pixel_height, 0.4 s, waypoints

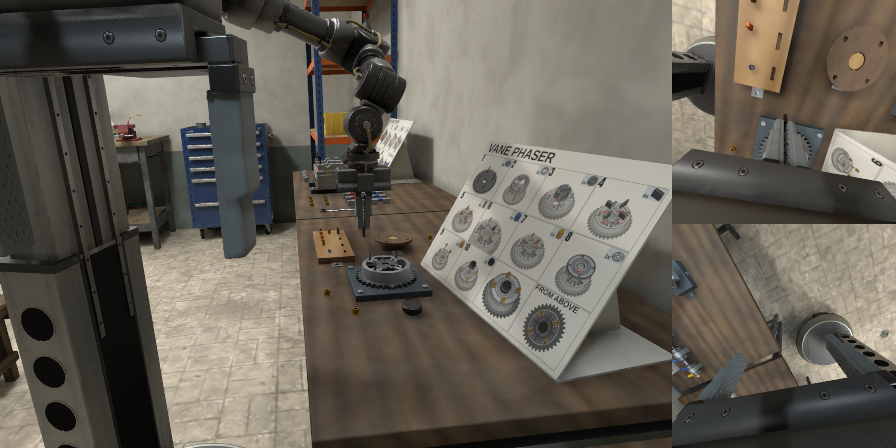R -108 56 200, 0 100 0, -99 0 10, 110. L 51 252 884, -1 100 0, 99 1 11, 4. Base. Camera 352, -1 27 96, 100 3 0

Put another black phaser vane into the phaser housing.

R118228296 L382235101500501499496 B500500500
